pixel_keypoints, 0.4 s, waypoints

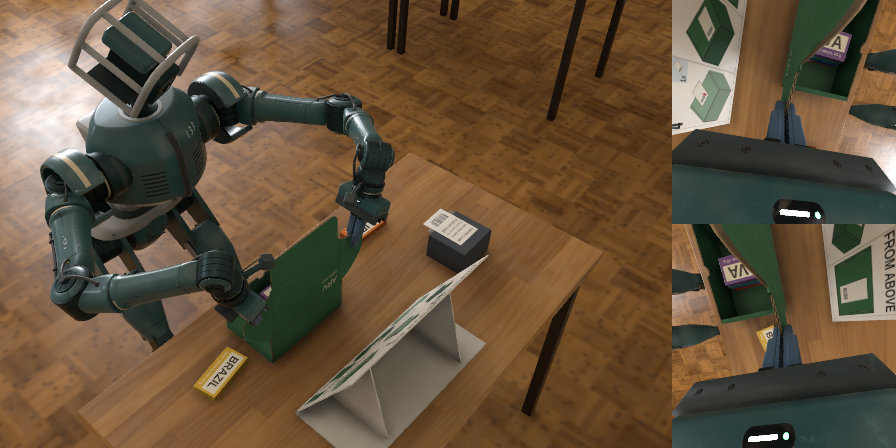R -163 186 1432, 23 49 84, 75 46 -47, 2. L 36 35 1593, -23 85 48, -74 -47 48, 3. Base. Camera 1331, 0 -72 -70

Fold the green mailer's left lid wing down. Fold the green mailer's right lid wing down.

R395599502414633500420640502 L527451501511519499517524502 B500500500
